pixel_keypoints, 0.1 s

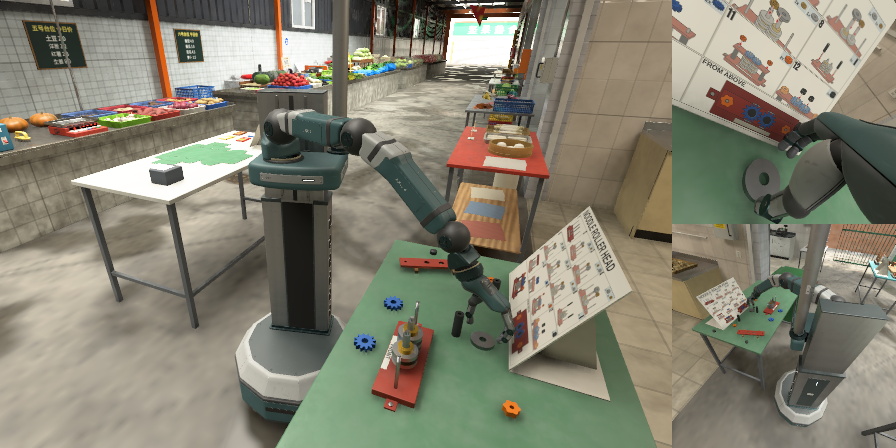R 360 249 881, -1 90 44, 69 33 -64, 63, tips 15 8 124, 24 86 125, 6 86 125. Base. Camera 652, 1 -90 -44

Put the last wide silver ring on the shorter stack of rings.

R656602510632650507662674512t500505500i500495500m501495500
